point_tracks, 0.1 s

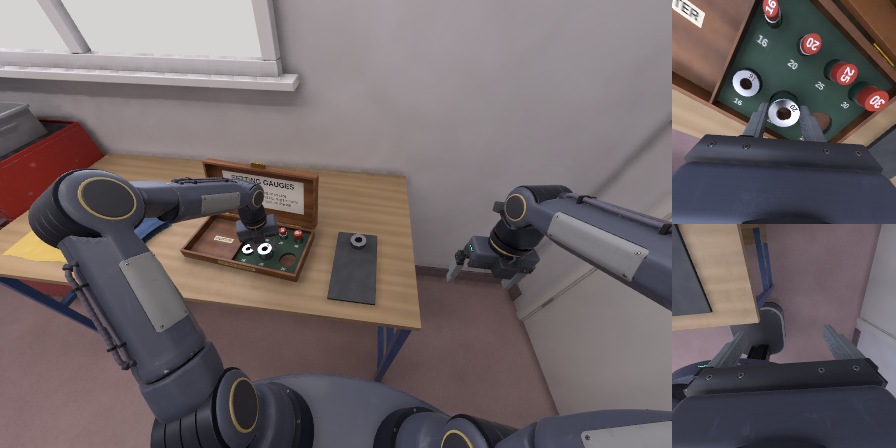R 320 125 552, 0 68 73, 99 10 -10, 110. L -228 77 784, 0 68 73, 96 -20 19, 44. Base. Head 8 47. Camera 1481, 0 -68 -73
0: (504.5, 245.9, 0.464)
1: (447.7, 275.2, 0.558)
2: (508.2, 282.3, 0.545)
10: (254.7, 221.5, 0.696)
11: (273.8, 245.0, 0.791)
12: (253.3, 249.4, 0.778)
base: (0.000, 0.000, 0.000)
head: (0.140, 0.819)

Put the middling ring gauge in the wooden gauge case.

0: (504.5, 245.9, 0.464)
1: (447.6, 275.2, 0.558)
2: (508.2, 282.4, 0.545)
10: (255.3, 223.2, 0.702)
11: (272.6, 246.7, 0.795)
12: (255.4, 250.5, 0.784)
